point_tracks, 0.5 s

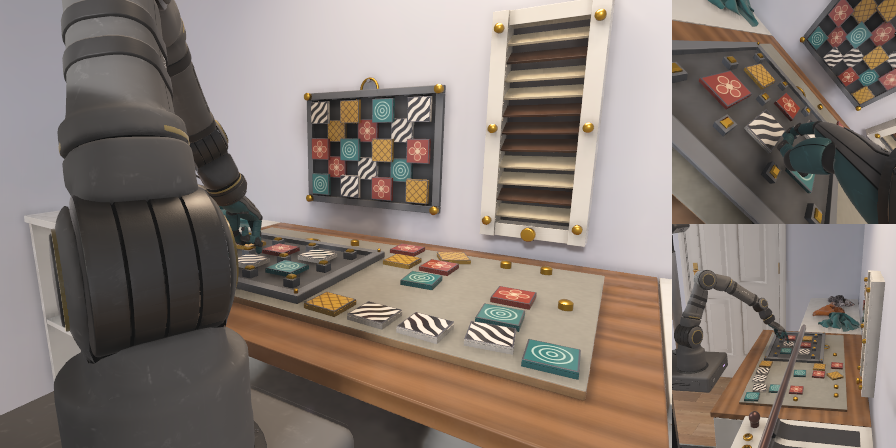R -163 54 777, -5 99 12, 54 -7 84, 0, tips 28 66 79, 24 92 102, 5 34 54. Base. Camera 270, -1 -98 -21
0: (244.0, 185.4, 0.763)
1: (238.3, 254.3, 0.769)
2: (246.5, 252.8, 0.786)
3: (0.028, 0.066, 0.079)
4: (0.024, 0.092, 0.102)
5: (0.005, 0.034, 0.054)
base: (0.000, 0.000, 0.000)

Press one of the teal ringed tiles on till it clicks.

0: (274.3, 205.3, 0.732)
1: (268.0, 276.9, 0.738)
2: (275.8, 274.9, 0.755)
3: (0.028, 0.066, 0.080)
